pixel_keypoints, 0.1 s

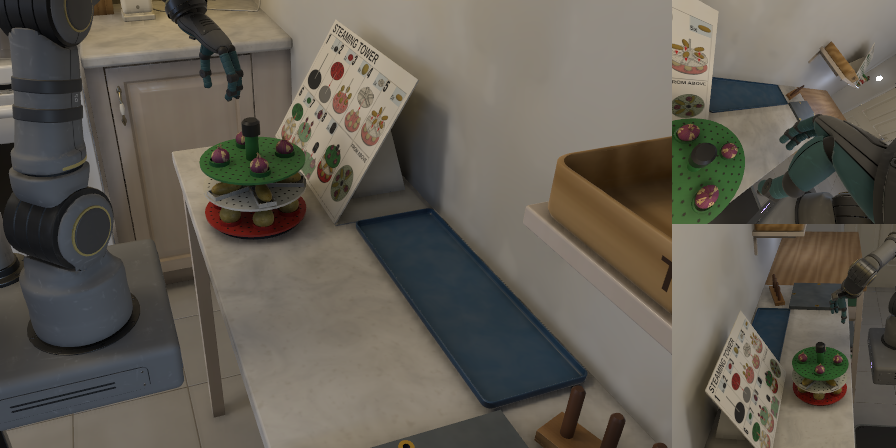R -184 -219 1037, -1 85 52, 70 38 -61, 55, tips 12 5 104, 18 73 105, 3 73 105. Base. Camera 639, 1 -85 -53

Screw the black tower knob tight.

done
